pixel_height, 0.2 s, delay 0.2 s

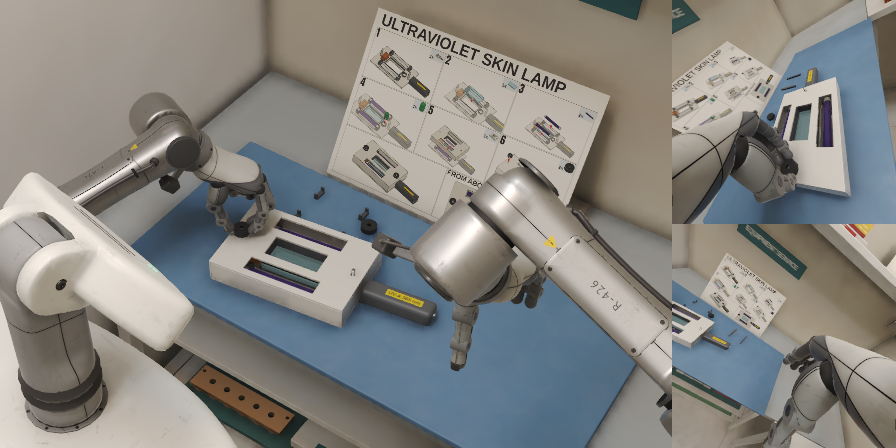R 183 947 821, 0 100 0, 60 0 80, 104, tips 9 -10 133, 25 112 135, 7 113 135, -11 113 131. L -125 1240 1272, 0 100 0, -99 0 -17, 20, tips 16 -33 133, 26 -69 135, 7 -69 135, -11 -45 62. Base. Camera 1315, 1 70 72, 100 -2 0

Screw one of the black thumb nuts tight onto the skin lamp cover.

R482321368 L240223075500563499501t500501500i500500500m500499500r500500500 B500500500
